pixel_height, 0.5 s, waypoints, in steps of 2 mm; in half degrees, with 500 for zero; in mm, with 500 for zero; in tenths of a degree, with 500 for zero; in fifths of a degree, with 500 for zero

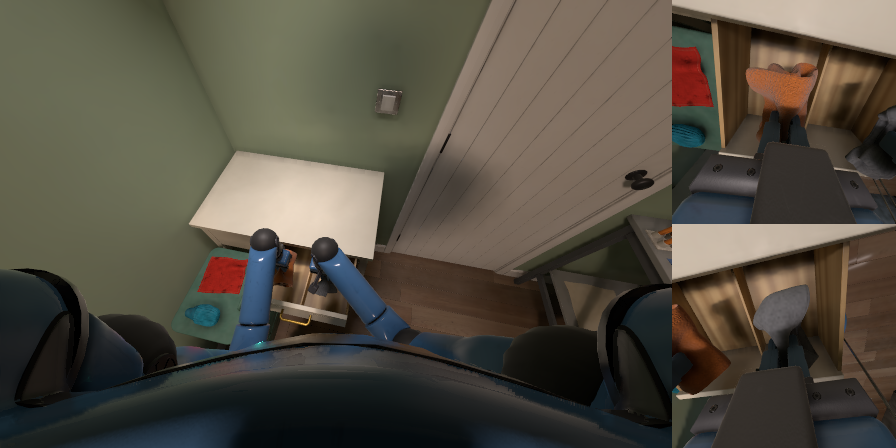R -35 787 270, -2 100 2, 98 2 -21, 15. L -201 789 305, 1 100 4, 98 0 -21, 16. Base. Head 1 58. Camera 1649, 0 85 53, 100 0 0

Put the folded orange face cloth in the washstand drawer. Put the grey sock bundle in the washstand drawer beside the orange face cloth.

R327281371498499499493 L288273371495500500493 B500500500
